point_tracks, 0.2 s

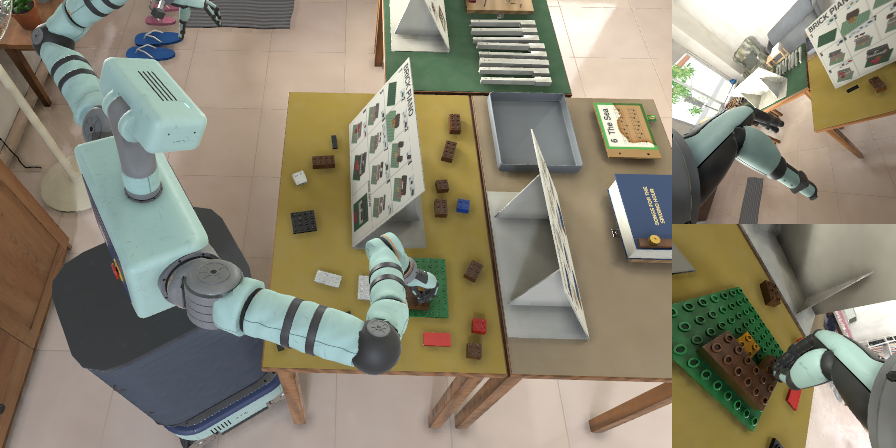R 202 176 1285, 0 68 73, 100 3 -2, 0, tips 14 40 102, 18 44 105, 5 38 103. L -338 -485 1333, 0 51 86, -86 44 -26, 81, tips 13 10 103, 18 -89 104, 3 -90 105. Base. Camera 2014, 0 -52 -86
0: (425.9, 265.2, 1.197)
1: (415.3, 296.4, 1.285)
2: (423.7, 296.7, 1.285)
3: (0.014, 0.040, 0.102)
4: (0.018, 0.044, 0.105)
5: (0.005, 0.038, 0.103)
10: (187.4, -15.6, 1.230)
11: (179.9, 34.7, 1.320)
12: (217.4, 20.8, 1.346)
13: (0.013, 0.010, 0.103)
14: (0.018, -0.089, 0.104)
15: (0.003, -0.090, 0.105)
base: (0.000, 0.000, 0.000)

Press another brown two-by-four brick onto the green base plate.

0: (426.6, 265.4, 1.198)
1: (415.9, 296.6, 1.285)
2: (424.3, 296.8, 1.285)
3: (0.012, 0.035, 0.102)
4: (0.017, 0.044, 0.105)
5: (0.003, 0.041, 0.104)
10: (187.5, -15.6, 1.230)
11: (180.0, 34.7, 1.320)
12: (217.5, 20.8, 1.346)
